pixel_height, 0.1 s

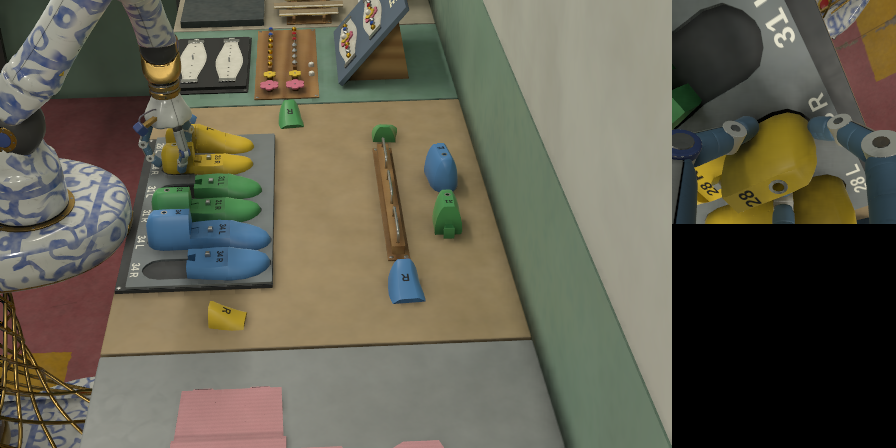R -346 1044 1783, 1 100 0, -54 1 84, 47, tips 0 -32 146, 27 15 146, -28 16 146. Base. Camera 1078, -1 56 83, 100 2 0

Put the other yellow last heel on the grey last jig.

R174160030500500500485t500515495i487491495m516486493 B500500500
